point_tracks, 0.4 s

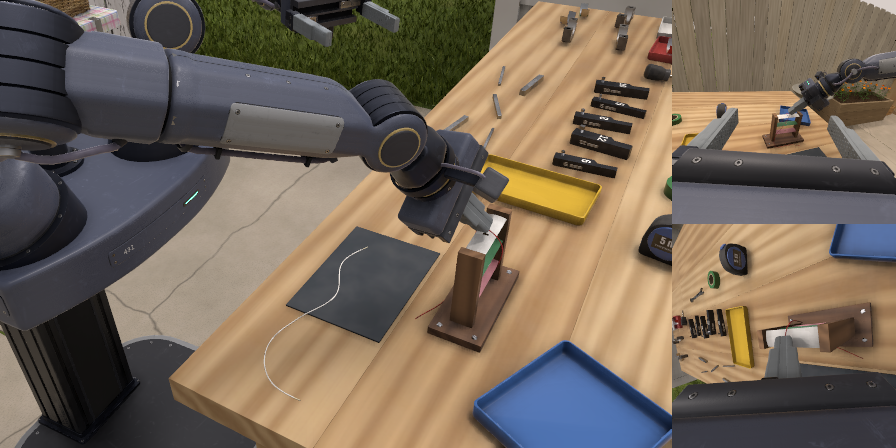R 172 -4 757, 58 40 71, -42 89 -16, 0. L 32 -274 892, 59 53 -61, -80 31 -50, 110. Camera 1392, -2 -80 -60
0: (431.8, 174.4, 0.671)
1: (482.0, 212.3, 0.758)
2: (475.6, 227.3, 0.755)
10: (309.7, 1.6, 0.965)
11: (320.2, 36.0, 0.859)
12: (392.8, 21.3, 0.925)

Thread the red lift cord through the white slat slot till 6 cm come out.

0: (431.5, 166.4, 0.663)
1: (482.3, 205.7, 0.750)
2: (475.8, 220.8, 0.747)
10: (309.8, 1.7, 0.965)
11: (320.2, 36.1, 0.859)
12: (392.8, 21.3, 0.925)
